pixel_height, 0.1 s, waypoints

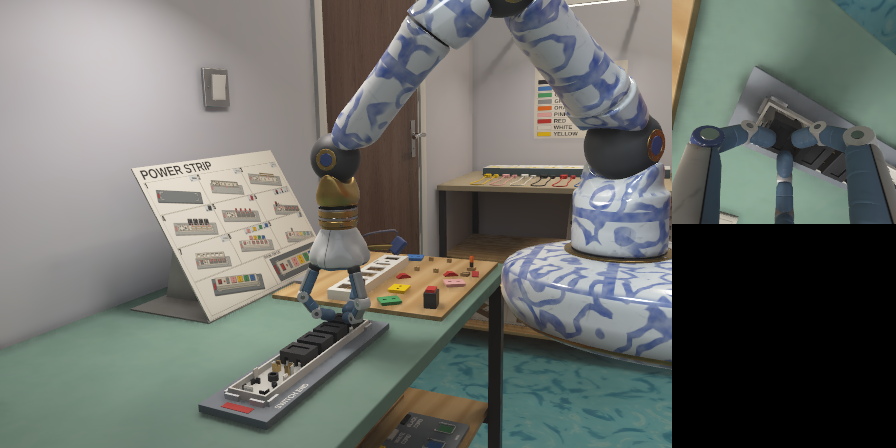R -3 318 874, 0 100 0, -47 0 -88, 20, tips 0 -18 130, 15 9 130, -15 9 130. Base. Camera 348, -1 19 98, 100 4 0

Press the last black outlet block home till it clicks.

R342328017501500500503t500499503i501500502m500500502 B500500500
